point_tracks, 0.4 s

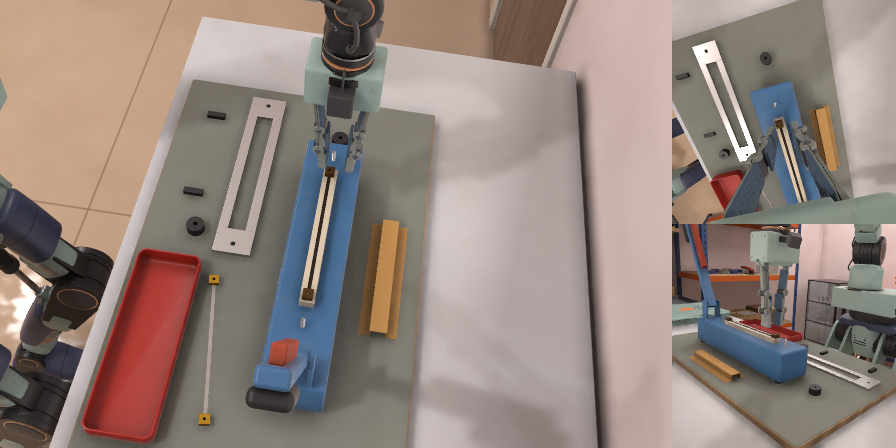R 2 -96 1089, -7 57 82, 99 15 -2, 24. Base. Camera 988, 7 -57 -82
0: (342.6, 92.6, 0.991)
1: (320.6, 151.3, 1.089)
2: (351.8, 156.0, 1.088)
base: (0.000, 0.000, 0.000)

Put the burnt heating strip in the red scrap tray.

0: (337.1, 91.4, 0.995)
1: (315.1, 149.8, 1.094)
2: (346.1, 154.6, 1.093)
